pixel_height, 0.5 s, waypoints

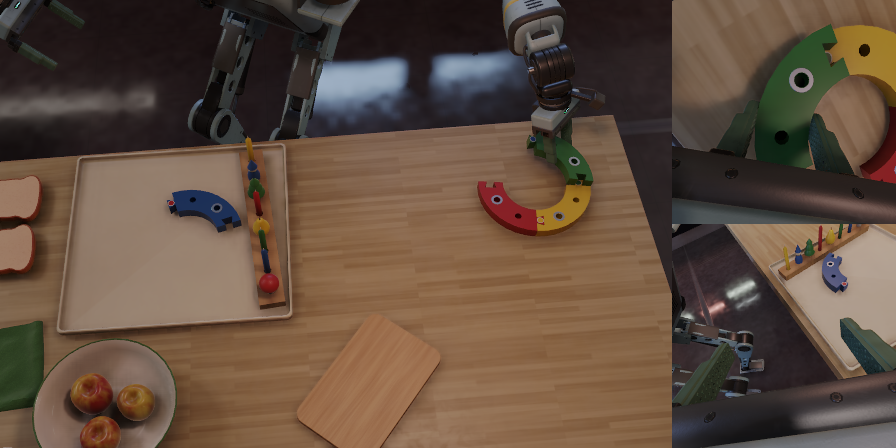R -571 1220 1212, 79 56 -25, -29 -2 -96, 110. L 431 1419 1080, 22 94 -26, -63 -7 -78, 51. Base. Camera 1464, -2 84 54, 100 2 0

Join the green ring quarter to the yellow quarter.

R063042243 L556151034498500489490 B500500500
